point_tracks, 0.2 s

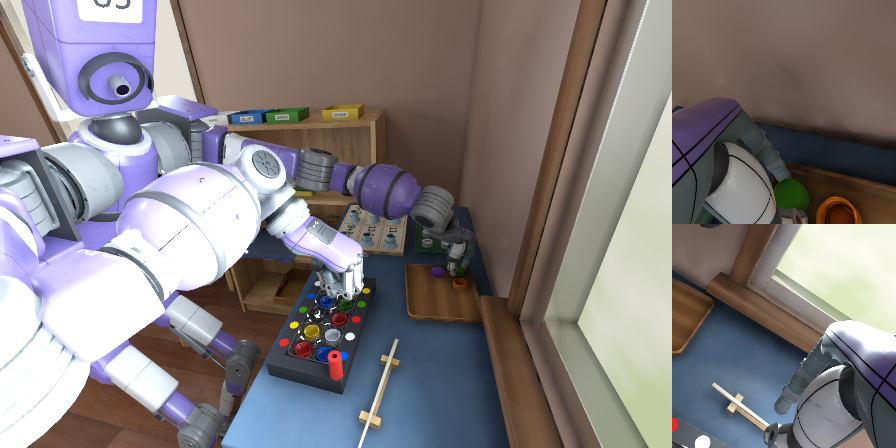R 7 109 479, 8 87 49, 94 9 -32, 3, tips 15 33 124, 16 59 126, 6 43 74, -10 40 66. L 305 109 743, 8 88 46, -81 33 -49, 14, tips 15 -26 124, 16 -67 126, 6 -43 71, -10 -40 63. Base. Camera 492, -8 -88 -46
0: (332.8, 226.3, 0.421)
1: (332.5, 289.9, 0.483)
2: (346.3, 292.2, 0.475)
3: (0.015, 0.033, 0.124)
4: (0.016, 0.059, 0.126)
5: (0.006, 0.043, 0.074)
6: (-0.010, 0.040, 0.066)
10: (463.6, 224.3, 0.688)
11: (453.7, 269.8, 0.735)
12: (462.0, 264.3, 0.751)
13: (0.015, -0.026, 0.124)
14: (0.016, -0.067, 0.126)
15: (0.006, -0.043, 0.071)
16: (-0.010, -0.040, 0.063)
base: (0.000, 0.000, 0.000)

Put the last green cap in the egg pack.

0: (338.1, 228.5, 0.400)
1: (338.5, 286.3, 0.476)
2: (352.3, 289.0, 0.469)
5: (0.006, 0.044, 0.074)
10: (463.6, 211.7, 0.673)
11: (454.7, 259.0, 0.717)
12: (459.5, 256.1, 0.728)
13: (0.016, -0.031, 0.124)
14: (0.016, -0.062, 0.125)
15: (0.006, -0.043, 0.068)
16: (-0.010, -0.040, 0.060)
